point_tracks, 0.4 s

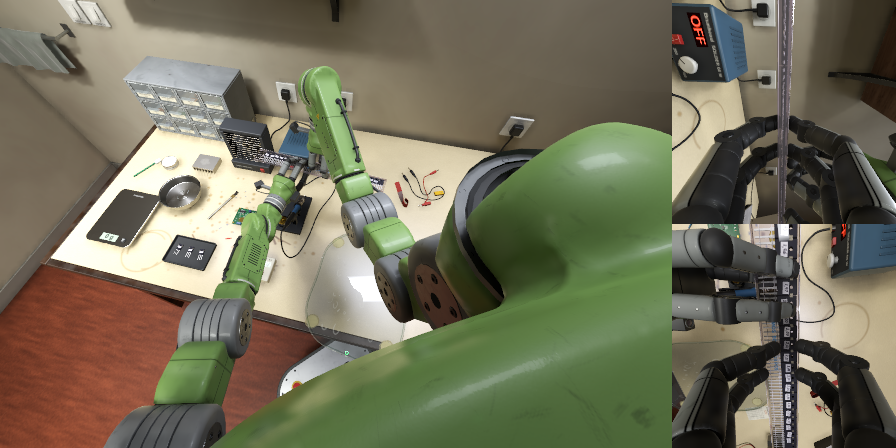R -35 -172 804, 0 49 87, 31 -83 46, 14, tips 18 -10 140, 18 20 145, -18 20 144, -18 -26 146. L -106 -187 830, 40 -80 45, 0 -49 -87, 1, tips 18 8 145, 18 -9 146, -18 -9 146, -18 8 145. Head -32 60. Camera 842, 0 -49 -87
0: (321.5, 134.3, 0.700)
1: (321.5, 169.7, 0.796)
2: (325.3, 161.4, 0.812)
3: (0.018, -0.010, 0.140)
4: (0.018, 0.020, 0.145)
5: (-0.018, 0.020, 0.144)
6: (-0.018, -0.026, 0.146)
10: (281.6, 191.5, 0.776)
11: (300.3, 160.3, 0.821)
12: (301.0, 165.0, 0.840)
13: (0.018, 0.008, 0.145)
14: (0.018, -0.009, 0.146)
15: (-0.018, -0.009, 0.146)
16: (-0.018, 0.008, 0.145)
head: (-0.552, 1.052)

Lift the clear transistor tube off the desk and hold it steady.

0: (321.3, 134.4, 0.699)
1: (319.0, 174.8, 0.787)
2: (327.2, 156.8, 0.821)
3: (0.018, -0.034, 0.147)
4: (0.018, 0.036, 0.147)
5: (-0.018, 0.036, 0.146)
6: (-0.018, -0.036, 0.147)
10: (281.5, 191.5, 0.776)
11: (300.2, 160.3, 0.821)
12: (300.9, 164.7, 0.839)
13: (0.018, -0.025, 0.120)
14: (0.018, 0.039, 0.104)
15: (-0.018, 0.039, 0.104)
16: (-0.018, -0.038, 0.105)
